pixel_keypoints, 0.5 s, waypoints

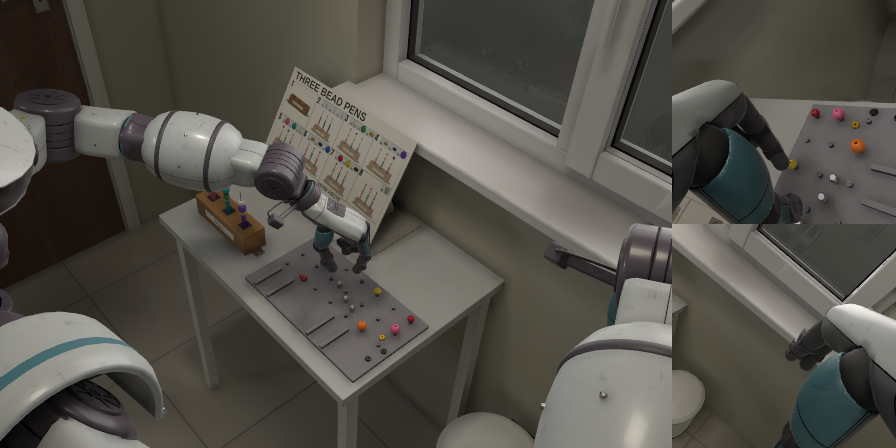R 345 142 811, -1 75 66, 64 -51 58, 119, tips 21 -14 152, 30 130 154, 6 130 155. L 18 84 1394, 4 75 66, -100 -2 8, 15, tips 21 -33 153, 23 -83 155, 9 -54 93. Base. Camera 1823, 0 -74 -67

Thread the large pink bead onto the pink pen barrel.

R820572499764733500809627499 L560568472551630474565633472t500500500m500500499 B500500500
